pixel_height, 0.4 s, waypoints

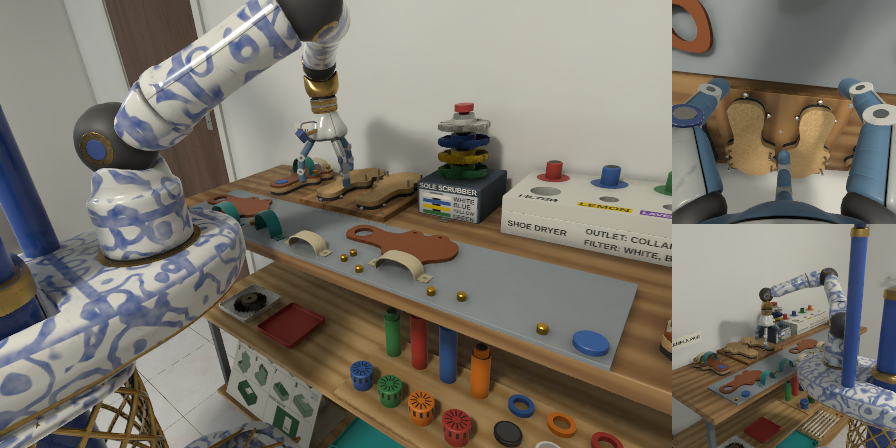R -35 269 917, 1 100 1, -42 0 91, 130, tips 0 -73 147, 63 36 146, -63 37 147. Base. Camera 370, -4 40 92, 99 10 0

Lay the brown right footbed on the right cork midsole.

R343189101499536502500i500500500m500500500 B500500500
